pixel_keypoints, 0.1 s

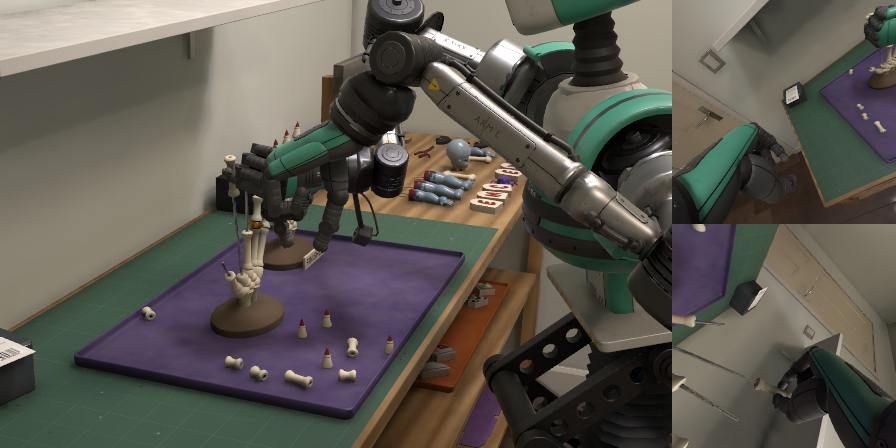R -145 -77 1453, -85 -23 48, -53 29 -80, 0, tips 16 36 124, 16 57 125, 6 45 63, -10 43 56, -22 42 51. L -34 13 1056, -3 95 31, 96 11 -26, 10, tips 15 -29 125, 15 -65 126, 6 -43 74, -10 -41 66, -22 -39 60. Base. Camera 644, 3 -95 -31

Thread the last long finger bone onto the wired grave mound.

R468451502402423500396427503t500508497i501493498m500500500r500499500l500500500 L469350500483520499452515501t500500500i500500500m500500499r500501500l501500500 B500500500
